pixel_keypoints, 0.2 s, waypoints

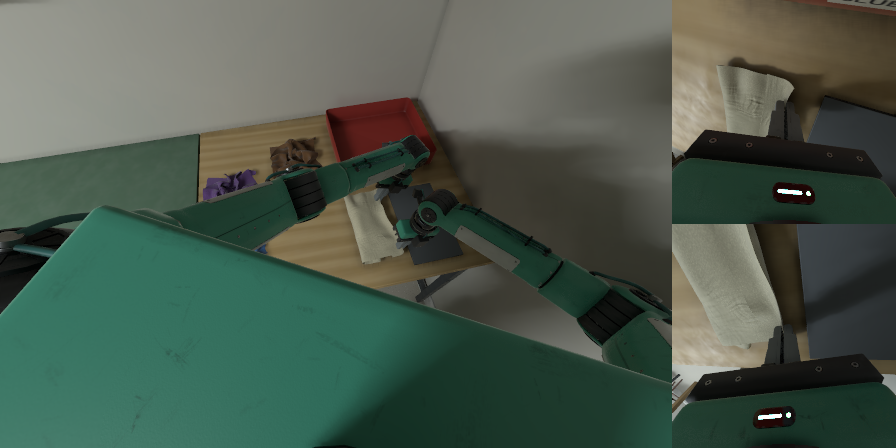R 200 63 810, -22 50 84, 95 -7 29, 2. L 145 -93 899, -32 51 80, 92 -2 38, 2. Base. Head 18 62. Camera 778, 0 -47 -88

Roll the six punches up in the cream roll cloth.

R582500500562530502566529499 L559423500543458498540458503 E499500
